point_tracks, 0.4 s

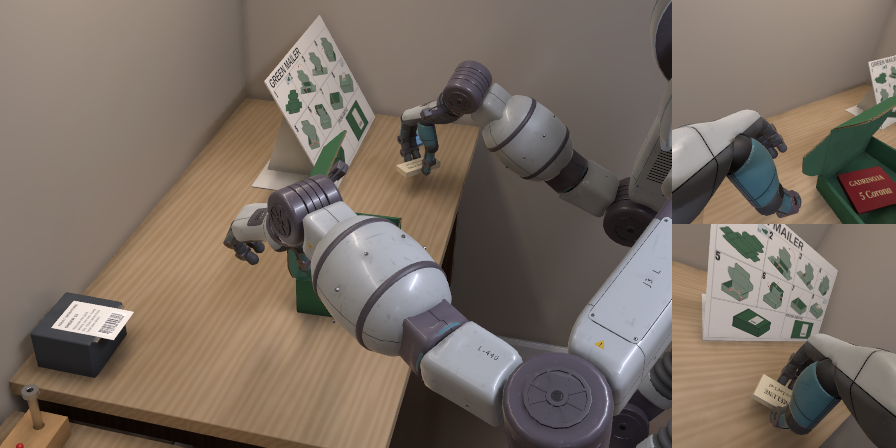R 183 -144 1989, -3 83 56, -51 -49 71, 36, tips 21 25 154, 30 80 155, 5 81 155. L -94 53 1453, 19 53 82, 89 25 -37, 69, tips 22 -14 153, 30 -103 155, 6 -103 155. Base. Camera 1028, 1 -84 -54
0: (420.6, 110.9, 1.922)
1: (423.6, 164.5, 1.969)
2: (409.3, 153.6, 2.008)
3: (0.021, 0.025, 0.154)
4: (0.030, 0.080, 0.155)
5: (0.005, 0.081, 0.155)
10: (258.7, 215.5, 1.354)
11: (301.7, 262.3, 1.436)
12: (254.6, 247.9, 1.470)
13: (0.022, -0.014, 0.153)
14: (0.030, -0.103, 0.155)
15: (0.006, -0.103, 0.155)
base: (0.000, 0.000, 0.000)

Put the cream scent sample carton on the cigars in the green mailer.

0: (413.9, 114.3, 1.837)
1: (417.0, 168.1, 1.892)
2: (402.4, 161.2, 1.915)
3: (0.022, 0.034, 0.153)
4: (0.030, 0.075, 0.153)
5: (0.006, 0.079, 0.154)
10: (258.7, 215.7, 1.354)
11: (295.6, 260.6, 1.441)
12: (260.5, 249.9, 1.465)
13: (0.022, -0.025, 0.153)
14: (0.030, -0.091, 0.155)
15: (0.006, -0.092, 0.155)
